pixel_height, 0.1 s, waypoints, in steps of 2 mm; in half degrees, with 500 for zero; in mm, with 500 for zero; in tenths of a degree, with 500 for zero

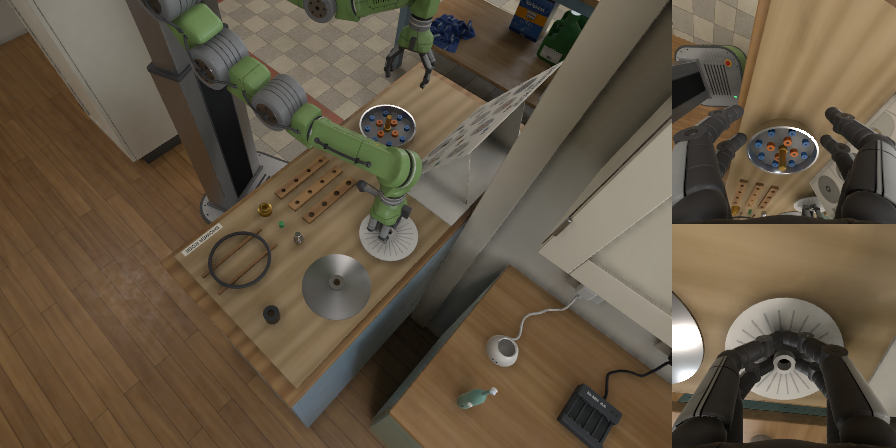R 140 919 510, 0 100 0, 55 0 83, 0, tips 18 -6 145, 18 4 145, -18 19 146, -18 -19 146. L 228 840 987, -6 99 -13, 92 0 -40, 91, tips 18 54 147, 18 -53 147, -18 -54 147, -18 54 146. Base. Camera 1835, 2 87 49, 100 -2 0

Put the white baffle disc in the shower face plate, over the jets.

R383220471500501500501t500504498i500493497m500489497r500511497 L406074497500498500500t500500500i500500500m500500500r500500500 B500501500
